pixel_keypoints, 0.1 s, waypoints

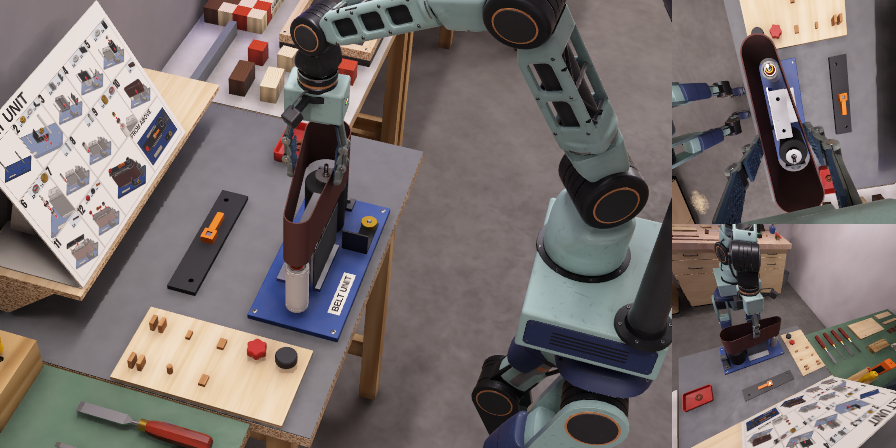R -35 -95 1757, -3 71 71, -97 -18 13, 66. Base. Camera 1400, 3 -71 -71

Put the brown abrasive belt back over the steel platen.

R479337501498424502458413501 B500500500
